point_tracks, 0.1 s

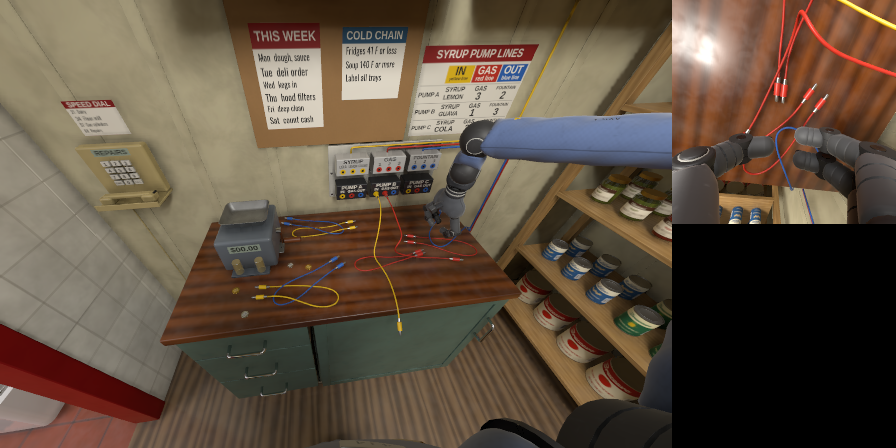R 385 14 843, 7 63 77, -37 -71 61, 21, tips 0 -22 158, 15 21 160, -15 22 160. Base. Camera 1602, -1 -76 -65
0: (447.5, 204.5, 0.750)
1: (440.8, 230.6, 0.830)
2: (433.7, 222.7, 0.855)
3: (0.000, -0.022, 0.158)
4: (0.015, 0.021, 0.160)
5: (-0.015, 0.022, 0.160)
base: (0.000, 0.000, 0.000)

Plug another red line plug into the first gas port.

0: (453.6, 217.7, 0.764)
1: (447.8, 243.8, 0.837)
2: (443.2, 235.3, 0.865)
4: (0.015, 0.021, 0.159)
5: (-0.015, 0.021, 0.160)
